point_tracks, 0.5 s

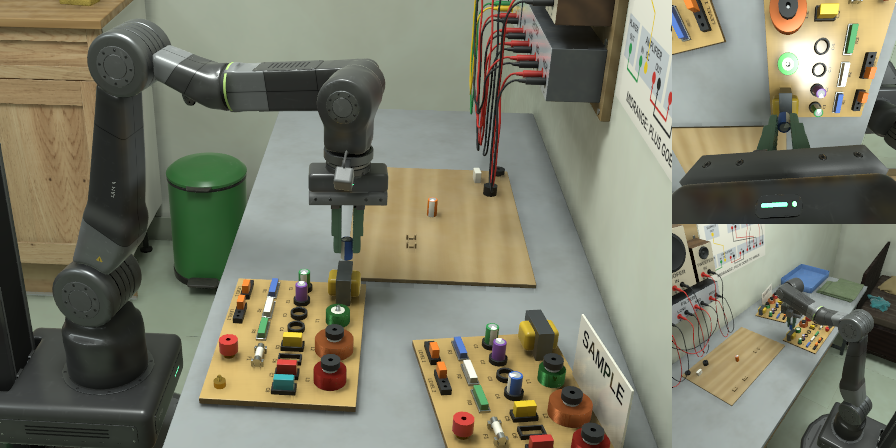R 16 28 1328, -1 89 46, -100 -1 -1, 17. Base. Camera 735, 1 -89 -46
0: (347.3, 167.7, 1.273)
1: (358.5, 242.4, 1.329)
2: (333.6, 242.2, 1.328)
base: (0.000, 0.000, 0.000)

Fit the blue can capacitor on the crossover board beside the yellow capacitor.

0: (299.0, 203.3, 1.201)
1: (308.0, 284.3, 1.248)
2: (290.5, 277.0, 1.264)
